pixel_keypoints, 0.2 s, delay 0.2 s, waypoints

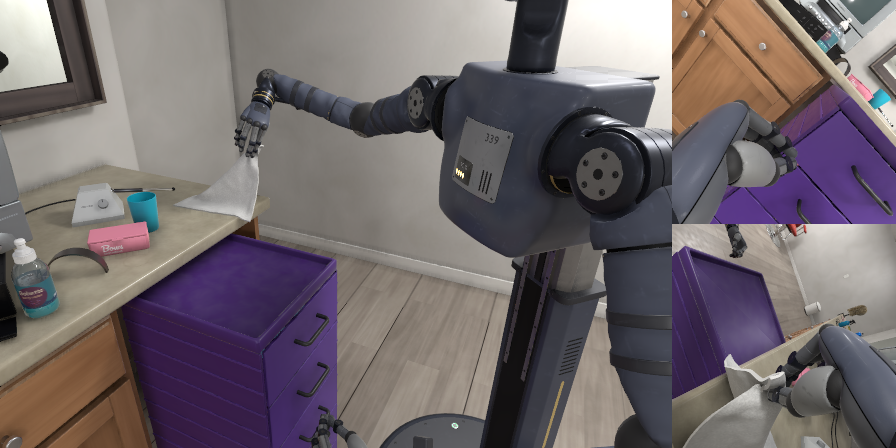R -233 -198 1240, -36 91 20, 15 27 -95, 0, tips 16 35 126, 21 51 126, 8 51 127, -12 47 121, -28 49 109. L -12 353 802, -33 -34 88, 94 -11 31, 0, tips 15 -44 124, 21 -54 126, 4 -50 125, -13 -51 122, -28 -53 109. Camera 738, 0 -90 -44

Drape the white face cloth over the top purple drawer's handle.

R434311468421378462422378467t503536483i499480490m498488493r500500500l500500500 L517868500500792501486797499t500496499i500503499m500499500r500500500l500499500
